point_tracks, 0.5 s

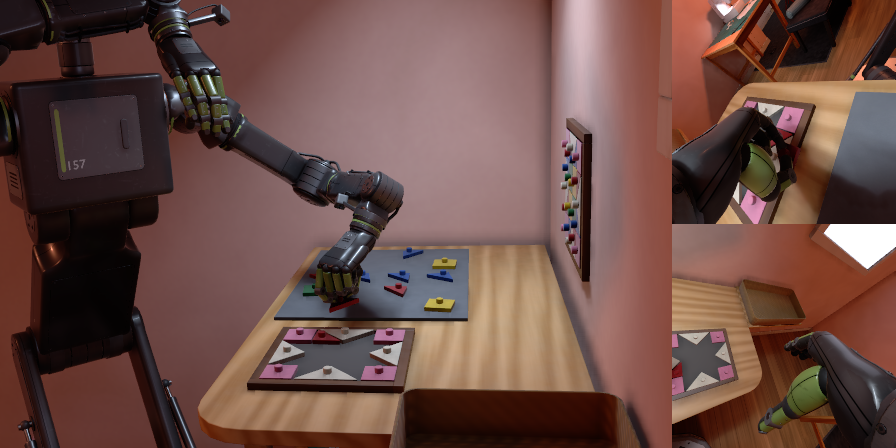R -205 -157 1225, 5 97 23, 56 16 -81, 96, tips 15 -12 123, 21 106 124, 4 106 125, -13 107 122, -28 104 102. L 7 148 1460, 5 97 23, 77 -19 61, 2, tips 18 -33 106, 18 -57 109, 7 -44 64, -10 -42 57, -21 -41 52. Base. Camera 1311, -6 -97 -23
0: (197.2, 45.0, 1.198)
1: (189.3, 121.3, 1.272)
2: (220.7, 125.3, 1.178)
3: (0.015, -0.012, 0.123)
4: (0.021, 0.106, 0.124)
5: (0.004, 0.106, 0.125)
6: (-0.013, 0.107, 0.122)
7: (-0.028, 0.104, 0.102)
10: (335.3, 240.1, 1.432)
11: (343.2, 300.6, 1.467)
12: (334.0, 303.6, 1.453)
13: (0.018, -0.033, 0.106)
14: (0.018, -0.057, 0.109)
15: (0.007, -0.044, 0.064)
16: (-0.010, -0.042, 0.057)
17: (-0.021, -0.041, 0.052)
base: (0.000, 0.000, 0.000)

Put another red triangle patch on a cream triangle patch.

0: (197.1, 45.0, 1.198)
1: (189.4, 121.4, 1.272)
2: (220.8, 125.4, 1.178)
10: (365.5, 253.5, 1.343)
11: (373.1, 317.8, 1.376)
12: (364.6, 320.8, 1.364)
13: (0.018, -0.036, 0.104)
14: (0.019, -0.052, 0.106)
15: (0.007, -0.045, 0.063)
16: (-0.011, -0.042, 0.056)
17: (-0.021, -0.041, 0.051)
